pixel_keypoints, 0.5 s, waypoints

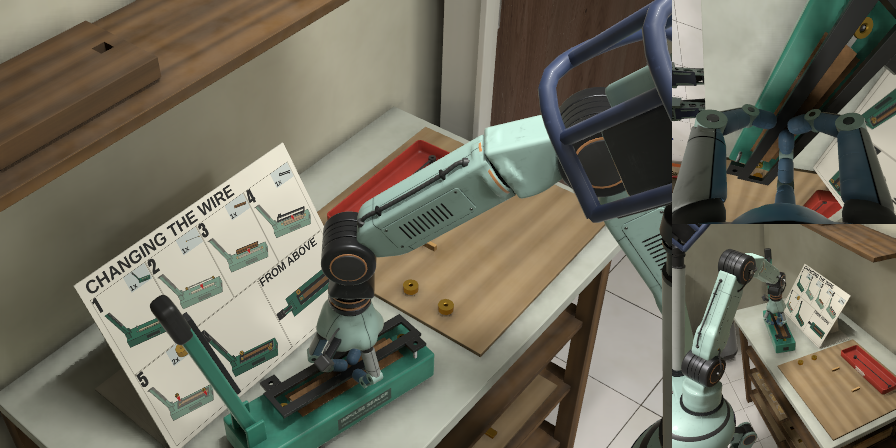R 22 219 1444, 2 74 67, -59 -53 61, 13, tips 0 -18 132, 9 9 130, -9 9 130. Base. Camera 1214, -4 -74 -67

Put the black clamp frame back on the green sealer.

R514644503517729507510715502t500507497i497495496m502494497 B500500500
